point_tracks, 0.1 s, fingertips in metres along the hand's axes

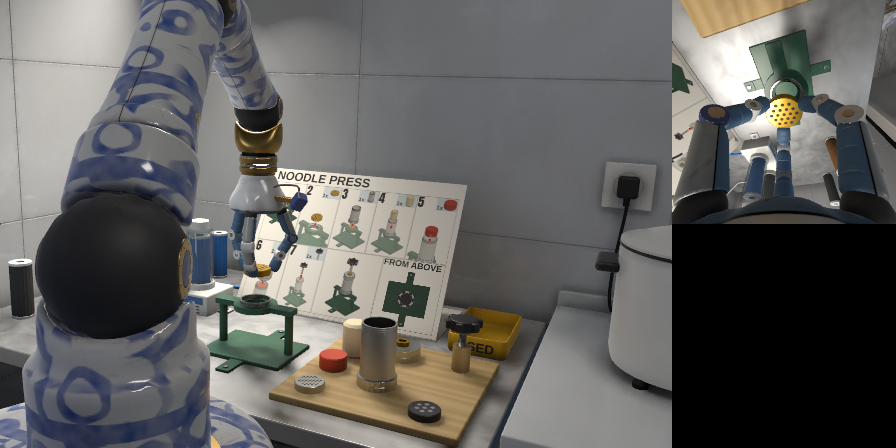R -127 66 1057, -3 98 19, -94 4 -34, 37, tips 0 -27 146, 23 13 146, -23 13 146. Base. Camera 1202, 4 -98 -19
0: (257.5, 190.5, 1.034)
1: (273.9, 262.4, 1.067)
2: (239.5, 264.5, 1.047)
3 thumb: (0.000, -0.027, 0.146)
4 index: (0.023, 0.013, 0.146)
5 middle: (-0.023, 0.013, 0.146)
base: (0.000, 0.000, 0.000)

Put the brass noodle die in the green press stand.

0: (257.2, 192.6, 1.034)
1: (269.2, 264.8, 1.065)
2: (243.8, 266.3, 1.050)
3 thumb: (0.000, -0.020, 0.143)
4 index: (0.014, 0.007, 0.142)
5 middle: (-0.015, 0.009, 0.143)
